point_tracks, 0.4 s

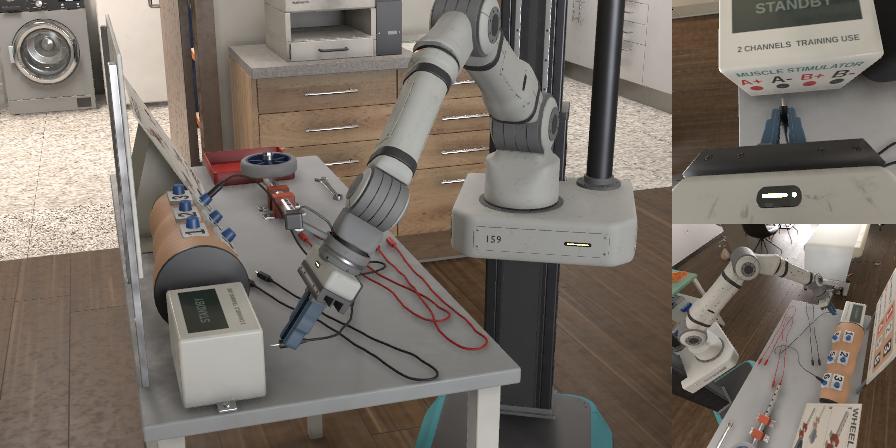R -61 155 1290, -52 84 14, -26 -31 92, 11. Base. Camera 624, -3 -94 -33
0: (336.4, 262.6, 1.273)
1: (293.3, 339.9, 1.275)
2: (288.5, 330.6, 1.304)
base: (0.000, 0.000, 0.000)

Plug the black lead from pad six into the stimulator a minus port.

0: (325.1, 263.9, 1.271)
1: (281.1, 339.7, 1.278)
2: (278.1, 333.6, 1.296)
